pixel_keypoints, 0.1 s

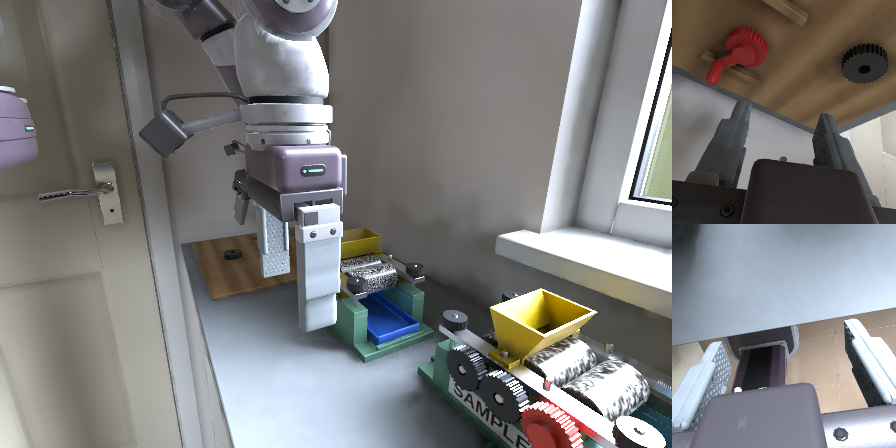R -38 54 301, 0 96 29, 47 26 -85, 94. L -204 -24 805, -31 73 61, -66 30 -69, 53. Base. Camera 304, 0 -96 -28

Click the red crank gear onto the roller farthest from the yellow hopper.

R452384500 L427432509406492524432482514 B500500500
